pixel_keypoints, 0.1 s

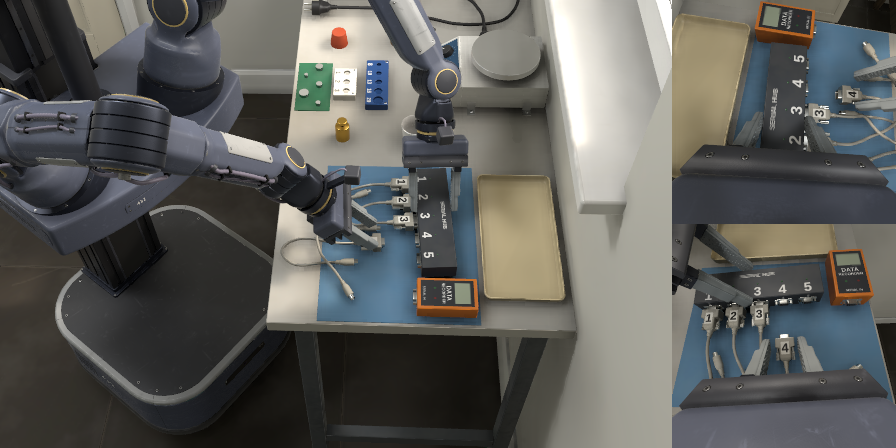R 58 14 1414, 67 44 60, 1 80 -60, 38. L 175 -36 1448, 3 95 33, -100 2 2, 60. Base. Camera 1189, -3 -59 -81

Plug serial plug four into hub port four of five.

R486472506 L597371500578470500616468500 B500500500
